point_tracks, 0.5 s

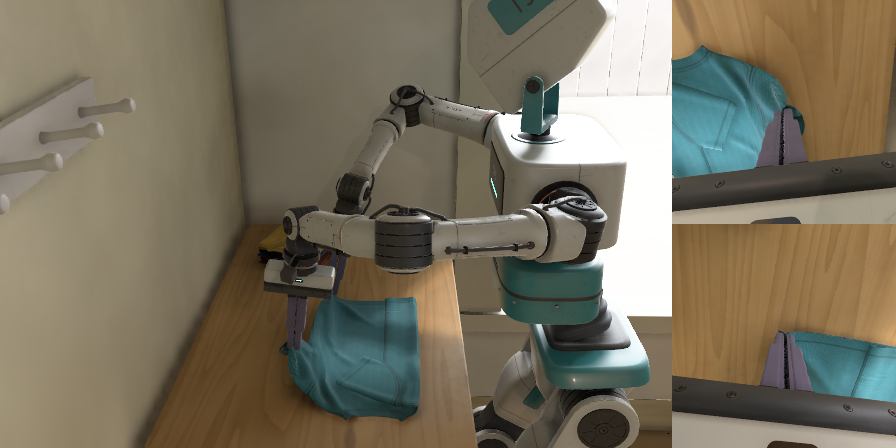R -8 152 1739, -18 89 42, 98 20 0, 3. L -82 232 1447, -9 90 42, -99 -12 4, 2. Base. Camera 887, -4 -91 -40
0: (340.8, 242.6, 1.689)
1: (327.1, 285.9, 1.739)
2: (336.5, 287.8, 1.739)
10: (297.8, 287.7, 1.397)
11: (288.0, 339.5, 1.447)
12: (299.1, 341.0, 1.446)
base: (0.000, 0.000, 0.000)

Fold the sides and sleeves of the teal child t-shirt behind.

0: (356.6, 240.1, 1.683)
1: (334.6, 280.8, 1.732)
2: (343.9, 284.1, 1.733)
10: (331.5, 275.3, 1.381)
11: (315.2, 327.2, 1.430)
12: (326.8, 329.5, 1.430)
